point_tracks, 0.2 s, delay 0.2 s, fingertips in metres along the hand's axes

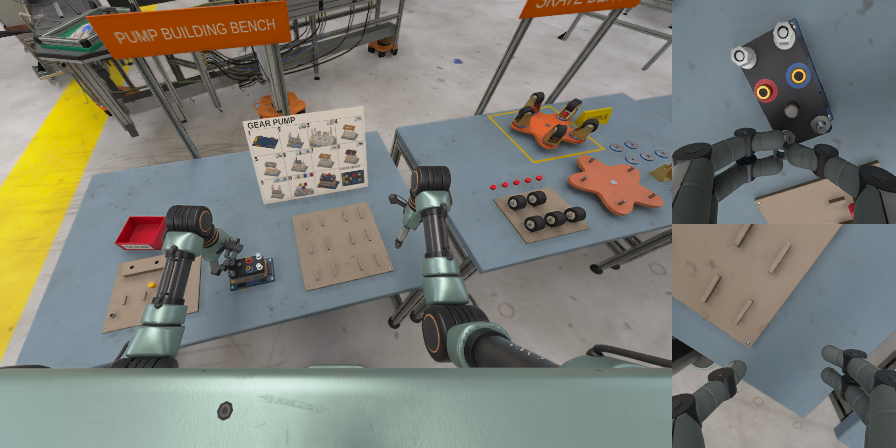R 213 32 767, 0 55 83, 58 -68 45, 69, tips 0 -44 146, 12 43 147, -12 43 146. L -321 110 759, 1 50 87, -24 84 -48, 2, tips 0 11 129, 12 -8 131, -12 -8 130. Base. Head 0 56. Camera 777, 0 -55 -83
0: (415.2, 210.0, 0.666)
1: (397.7, 243.7, 0.746)
2: (411.1, 223.4, 0.787)
3 thumb: (0.000, -0.044, 0.146)
4 index: (0.012, 0.043, 0.147)
5 middle: (-0.012, 0.043, 0.146)
10: (211.8, 242.1, 0.655)
11: (227.5, 262.5, 0.754)
12: (230.7, 256.0, 0.765)
13 thumb: (0.000, 0.011, 0.129)
14 index: (0.012, -0.008, 0.131)
15 middle: (-0.012, -0.008, 0.130)
base: (0.000, 0.000, 0.000)
head: (-0.001, 0.981)

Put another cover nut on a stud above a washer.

0: (415.2, 210.0, 0.666)
1: (397.7, 243.7, 0.746)
2: (411.1, 223.5, 0.787)
10: (210.6, 245.2, 0.655)
11: (227.9, 263.5, 0.757)
12: (230.7, 257.2, 0.766)
13 thumb: (0.000, 0.009, 0.127)
14 index: (0.012, -0.006, 0.129)
15 middle: (-0.012, -0.006, 0.129)
head: (0.002, 0.981)
